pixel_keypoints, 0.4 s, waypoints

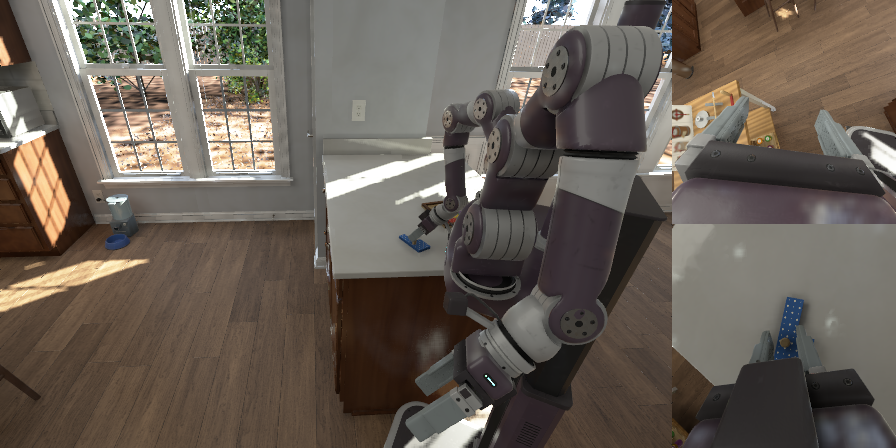R 304 44 1345, -46 53 72, 62 -40 68, 35. L 123 250 488, -69 66 30, 33 -9 94, 94. Base. Camera 769, 1 -86 -51

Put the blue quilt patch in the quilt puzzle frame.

R597496506573525506580516506 L657695500 B500500500
